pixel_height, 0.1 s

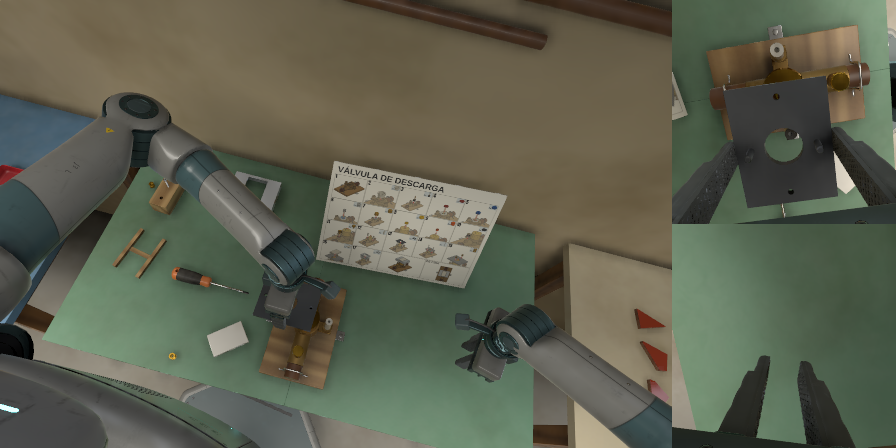R 378 889 133, 0 100 0, 48 0 88, 31. L -20 865 239, 0 100 0, -26 0 -97, 99. Base. Camera 1037, 9 89 45, 100 -10 0

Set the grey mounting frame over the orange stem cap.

R464354147500500500500 L306310160500498499490 B500500500
